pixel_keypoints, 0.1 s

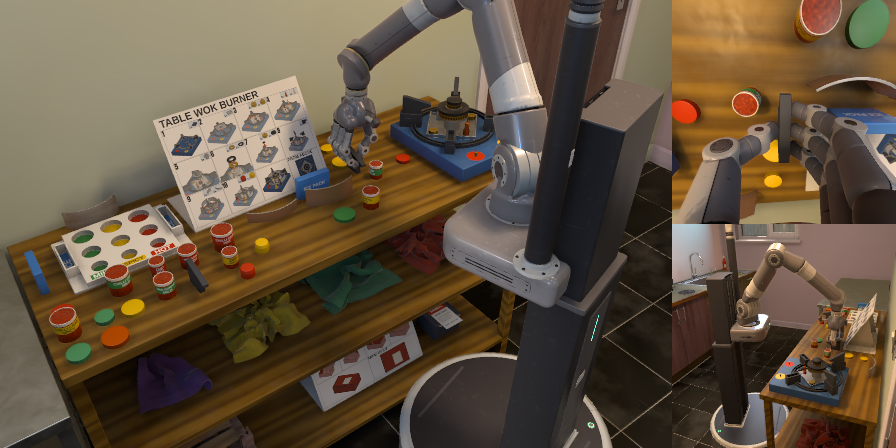R 51 -193 1801, -1 82 58, -86 28 -42, 9, tips 0 -17 175, 30 15 178, 0 15 178, -30 15 178. Base. Camera 1010, -4 -80 -60

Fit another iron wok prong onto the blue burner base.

R522316488524375487518377490t500512495i500494498m500493498r500493498 B500500500
